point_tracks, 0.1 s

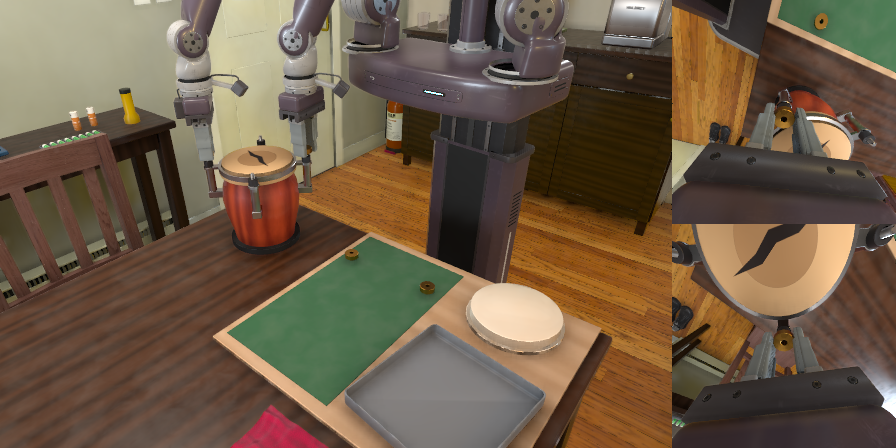R -273 -153 1017, 2 86 51, 17 50 -85, 28. L -65 -162 1026, 3 86 51, -53 45 -72, 28. Base. Camera 597, -3 -86 -51
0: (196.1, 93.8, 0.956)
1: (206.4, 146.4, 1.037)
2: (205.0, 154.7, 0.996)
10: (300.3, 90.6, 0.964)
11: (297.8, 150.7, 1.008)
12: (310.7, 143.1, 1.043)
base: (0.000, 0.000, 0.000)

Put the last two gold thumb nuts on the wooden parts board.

0: (196.4, 93.3, 0.956)
1: (204.1, 148.5, 1.024)
2: (207.4, 151.4, 1.009)
10: (300.0, 90.1, 0.963)
11: (303.1, 148.2, 1.016)
12: (305.1, 144.6, 1.033)
